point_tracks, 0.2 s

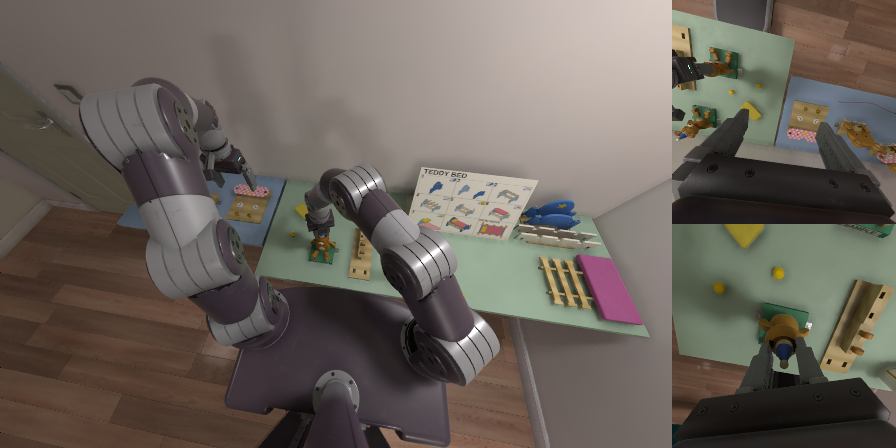R -56 36 872, 0 51 86, 97 -21 12, 33. L -304 -123 689, 0 51 86, -99 -12 7, 94. Base. Camera 914, 0 -51 -86
0: (318.6, 215.8, 0.768)
1: (313.8, 233.7, 0.868)
2: (327.2, 230.7, 0.875)
10: (218.5, 152.5, 0.585)
11: (218.3, 181.0, 0.693)
12: (253.9, 184.9, 0.685)
base: (0.000, 0.000, 0.000)

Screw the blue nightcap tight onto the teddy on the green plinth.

0: (318.6, 215.7, 0.768)
1: (318.1, 233.0, 0.870)
2: (323.1, 231.3, 0.874)
10: (218.5, 152.4, 0.585)
11: (218.3, 181.0, 0.693)
12: (253.9, 184.9, 0.684)
